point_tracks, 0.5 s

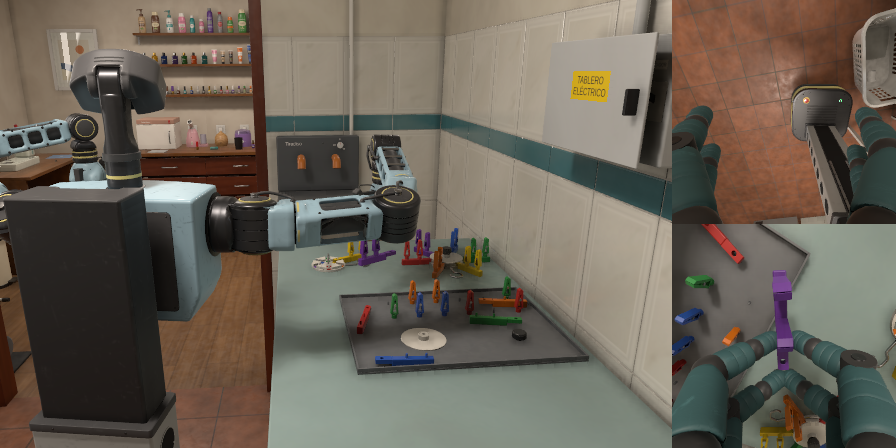R 116 25 1361, -3 96 27, -57 -23 79, 5, tips 19 -10 130, 19 11 131, -19 5 128, -19 -5 128. L -635 -31 1383, 1 96 28, 100 2 -9, 112, tips 19 66 131, 19 -66 131, -19 -66 131, -19 66 131. Base. Camera 582, -1 -96 -28
0: (382.5, 187.1, 1.329)
1: (383.4, 234.0, 1.351)
2: (377.1, 231.6, 1.371)
3: (0.019, -0.010, 0.130)
4: (0.019, 0.011, 0.131)
5: (-0.019, 0.005, 0.128)
6: (-0.019, -0.005, 0.128)
10: (85.8, 165.8, 1.349)
11: (116.2, 211.7, 1.377)
12: (68.3, 210.7, 1.389)
13: (0.019, 0.066, 0.131)
14: (0.019, -0.066, 0.131)
15: (-0.019, -0.066, 0.131)
16: (-0.019, 0.066, 0.131)
base: (0.000, 0.000, 0.000)

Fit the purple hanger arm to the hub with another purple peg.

0: (343.3, 175.9, 1.442)
1: (344.3, 219.1, 1.467)
2: (339.7, 217.5, 1.482)
3: (0.019, 0.013, 0.117)
4: (0.019, -0.025, 0.106)
5: (-0.019, -0.023, 0.108)
6: (-0.019, 0.023, 0.108)
10: (85.7, 165.9, 1.349)
11: (116.1, 211.8, 1.377)
12: (68.2, 210.8, 1.389)
